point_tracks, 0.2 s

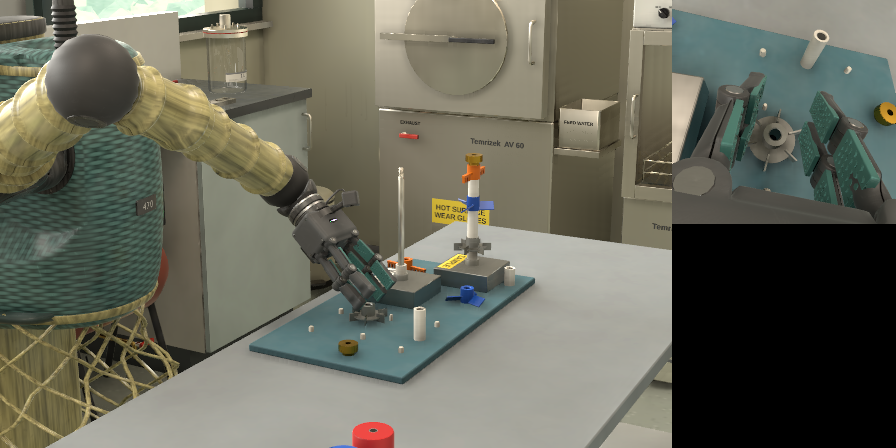R 53 99 1748, 61 73 -30, -62 21 -75, 42. Camera 627, -1 -96 -27
0: (322.6, 229.8, 1.783)
1: (381.0, 281.4, 1.771)
2: (357.2, 291.6, 1.724)

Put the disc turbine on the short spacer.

0: (322.6, 234.9, 1.785)
1: (381.0, 286.4, 1.773)
2: (357.2, 296.7, 1.726)
